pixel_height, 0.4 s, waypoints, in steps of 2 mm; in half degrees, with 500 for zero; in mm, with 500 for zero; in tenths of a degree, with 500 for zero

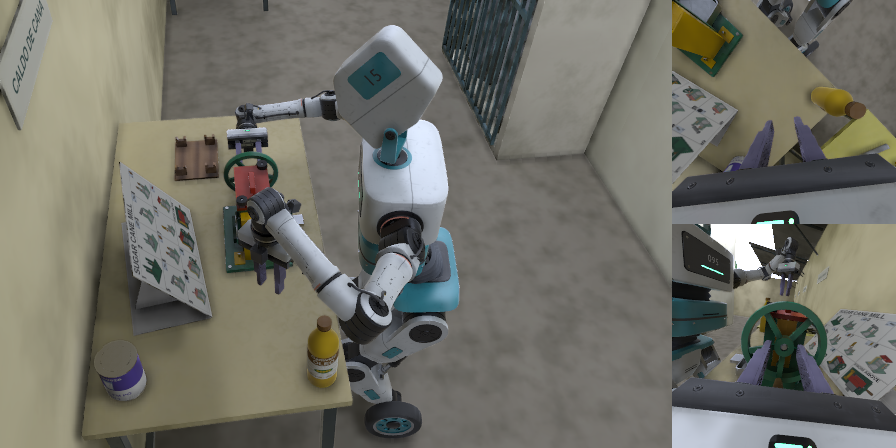R -214 1306 1432, 16 1 -99, -99 -1 -16, 47. L -107 1165 881, 0 100 0, 86 0 -51, 39. Base. Camera 2251, 3 73 68, 100 -4 0

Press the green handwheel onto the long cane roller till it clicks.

R248154473500500500500 L270282543 B500500500
